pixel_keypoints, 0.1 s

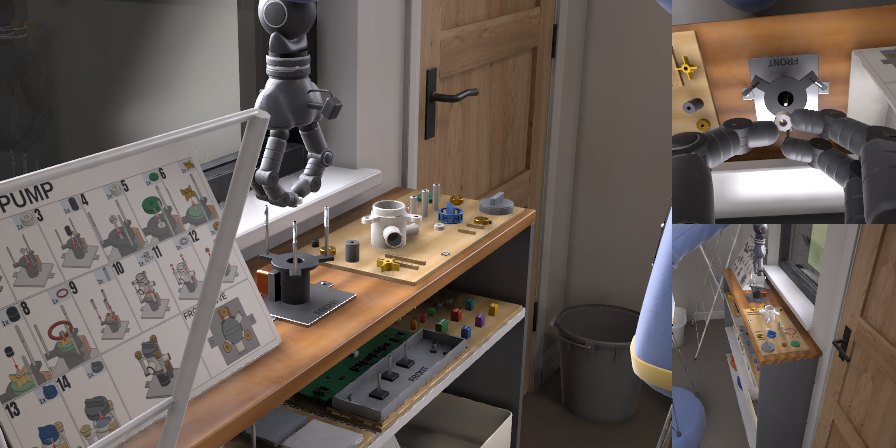R -64 -34 1409, 0 95 32, -64 25 -72, 6, tips 0 -17 159, 15 15 161, -15 9 159. Camera 1427, 0 -95 -32

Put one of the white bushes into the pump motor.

R453353502460474501449479504t500502499i500495498m500500500
